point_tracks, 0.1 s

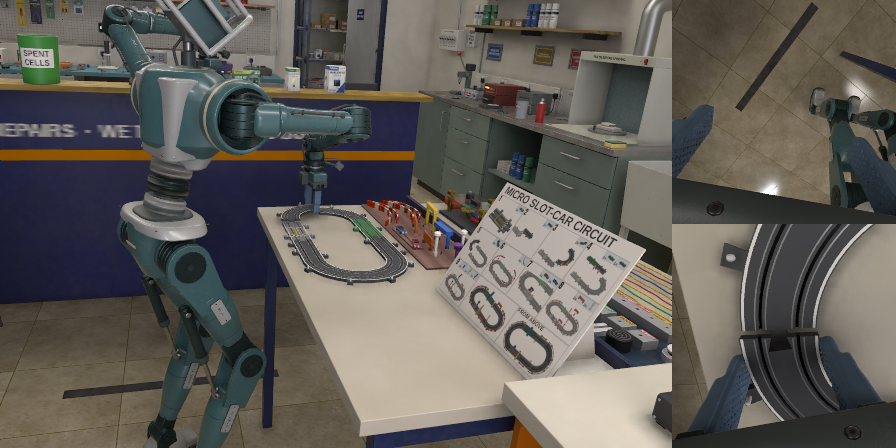R -78 -59 1888, -6 94 33, 43 32 -84, 57. L -452 -464 2064, -6 94 33, 64 29 -71, 110. Base. Camera 581, 6 -94 -33
0: (312.8, 168.8, 1.849)
1: (306.4, 201.4, 1.921)
2: (315.8, 208.4, 1.856)
10: (207.0, 57.0, 2.025)
11: (216.5, 94.5, 2.018)
12: (198.5, 89.8, 2.110)
base: (0.000, 0.000, 0.000)

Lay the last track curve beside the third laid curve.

0: (313.2, 170.2, 1.852)
1: (307.4, 203.2, 1.919)
2: (315.6, 209.3, 1.862)
10: (206.9, 57.1, 2.025)
11: (216.4, 94.5, 2.018)
12: (198.5, 89.9, 2.110)
